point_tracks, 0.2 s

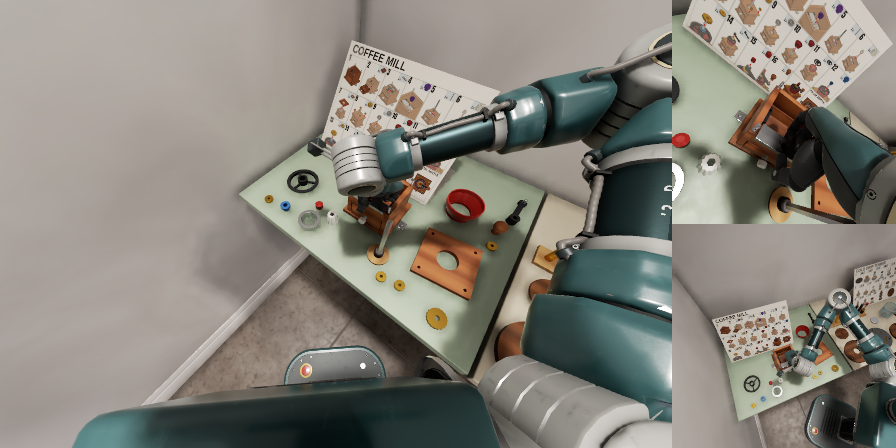R 83 -51 544, -2 55 83, 64 -64 43, 12, tips 17 28 107, 17 65 107, 7 45 62, -10 42 56, -22 41 51. Base. Camera 517, 0 -54 -84
0: (377.9, 163.9, 0.444)
1: (365.4, 206.1, 0.537)
2: (373.0, 198.2, 0.551)
3: (0.017, 0.028, 0.107)
4: (0.017, 0.065, 0.107)
5: (0.007, 0.045, 0.062)
6: (-0.010, 0.042, 0.056)
7: (-0.022, 0.041, 0.051)
base: (0.000, 0.000, 0.000)

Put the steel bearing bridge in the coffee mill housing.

0: (378.1, 163.0, 0.442)
1: (365.1, 205.7, 0.534)
2: (373.3, 197.2, 0.549)
3: (0.017, 0.026, 0.107)
4: (0.017, 0.067, 0.107)
6: (-0.011, 0.042, 0.057)
7: (-0.021, 0.041, 0.052)
